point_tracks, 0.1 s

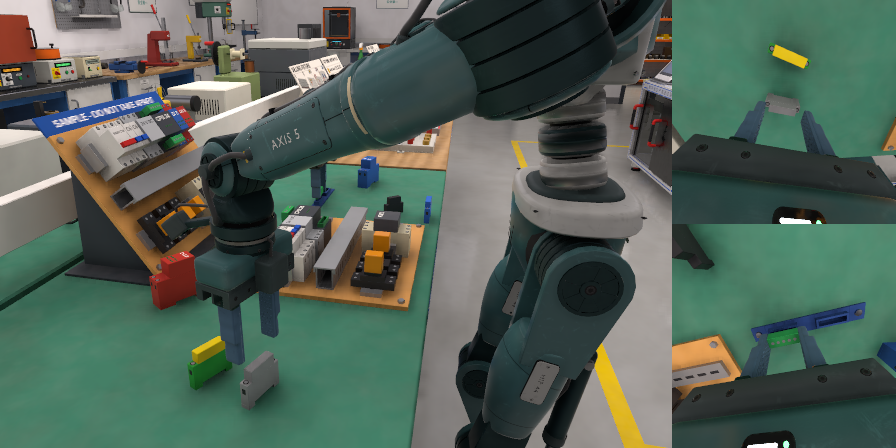R -41 -83 1242, 0 93 38, 24 -37 90, 39. L -96 133 592, 1 93 37, 52 -32 79, 51. Base. Camera 420, 0 -93 -37
0: (317.2, 140.2, 1.196)
1: (314.7, 192.6, 1.215)
2: (321.3, 185.2, 1.268)
10: (244.6, 243.0, 0.547)
11: (270.9, 322.9, 0.620)
12: (231.2, 353.3, 0.564)
base: (0.000, 0.000, 0.000)

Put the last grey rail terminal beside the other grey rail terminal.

0: (316.9, 127.5, 1.185)
1: (315.0, 180.0, 1.208)
2: (320.7, 174.1, 1.253)
10: (244.6, 243.0, 0.547)
11: (270.8, 323.0, 0.620)
12: (231.4, 353.2, 0.564)
